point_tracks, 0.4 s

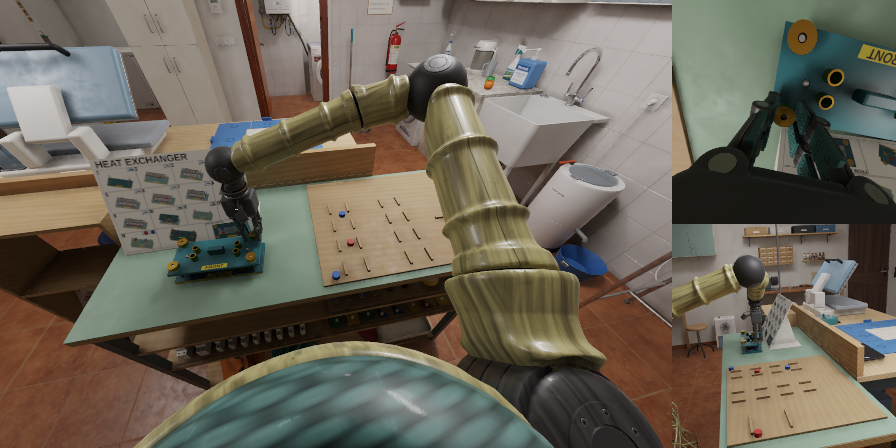R -258 24 693, 1 70 71, -100 5 -4, 24. Base. Head -19 46. Camera 598, 0 -70 -71
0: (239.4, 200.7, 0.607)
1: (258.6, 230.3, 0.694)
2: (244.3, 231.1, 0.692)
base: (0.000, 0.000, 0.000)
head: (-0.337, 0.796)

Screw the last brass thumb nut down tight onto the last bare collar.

0: (239.0, 201.2, 0.606)
1: (254.6, 234.3, 0.683)
2: (247.9, 227.7, 0.702)
base: (0.000, 0.000, 0.001)
